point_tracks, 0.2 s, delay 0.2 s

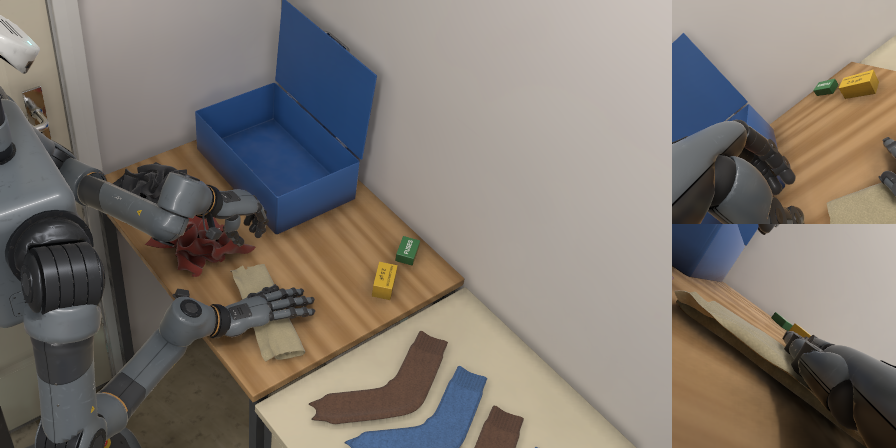R -142 213 1877, 33 50 80, 85 -52 -2, 28, tips 58 103 74, 33 143 96, 6 153 101, -22 144 97. L -181 22 1859, 7 64 77, -78 51 -36, 22, tips 17 -27 124, 25 -66 124, 6 -66 124, -14 -66 121. Base. Camera 2242, 7 -71 -70
0: (242.6, 300.8, 1.781)
1: (256.7, 332.1, 1.877)
2: (276.5, 319.9, 1.876)
3: (0.058, 0.103, 0.074)
4: (0.033, 0.143, 0.096)
5: (0.006, 0.153, 0.101)
6: (-0.022, 0.144, 0.097)
10: (238.1, 195.3, 1.767)
11: (238.4, 239.2, 1.852)
12: (255.1, 228.5, 1.867)
13: (0.017, -0.027, 0.124)
14: (0.025, -0.066, 0.124)
15: (0.006, -0.066, 0.124)
16: (-0.014, -0.066, 0.121)
base: (0.000, 0.000, 0.000)

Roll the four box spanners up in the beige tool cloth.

0: (236.6, 303.1, 1.777)
1: (251.0, 334.3, 1.873)
2: (270.7, 322.2, 1.872)
4: (0.033, 0.142, 0.096)
5: (0.006, 0.153, 0.102)
10: (238.2, 195.3, 1.767)
11: (238.5, 239.2, 1.852)
12: (255.3, 228.5, 1.867)
14: (0.025, -0.067, 0.124)
16: (-0.015, -0.067, 0.121)
